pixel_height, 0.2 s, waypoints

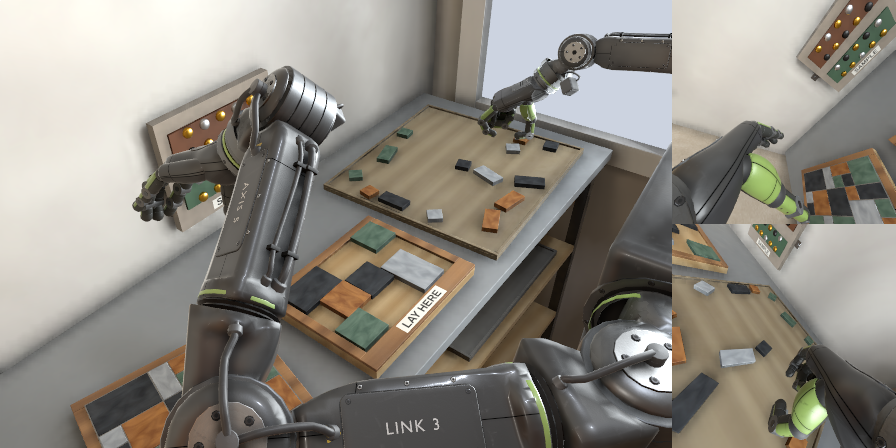R 322 647 1071, -5 100 0, -97 -5 23, 21, tips 17 21 106, 17 72 107, 6 44 74, -10 40 66, -21 39 59. L -186 427 531, -29 94 -16, 79 15 -59, 96, tips 15 12 123, 21 -106 124, 4 -106 125, -13 -107 122, -28 -104 102. Base. Camera 701, -3 63 78, 100 5 0

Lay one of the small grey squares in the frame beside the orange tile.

R511139037500494499501t500500500i500500500m499500500r500500500l500500500 L198229275500500500500 B500500500
